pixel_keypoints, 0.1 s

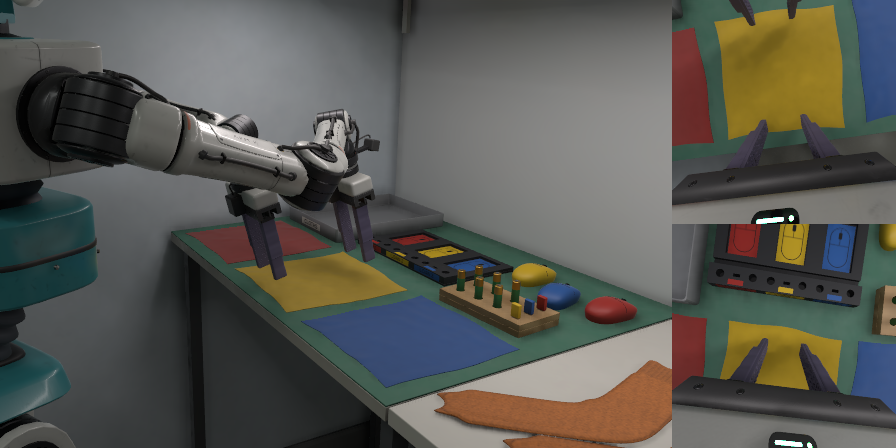R 46 51 1375, 20 90 40, 51 25 -82, 59. L -123 79 1285, 20 90 39, 51 25 -82, 62. Base. Camera 474, 2 -96 -27

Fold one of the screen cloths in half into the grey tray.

R511471505512542505533560505 L420487505445583505426562505 B500500500
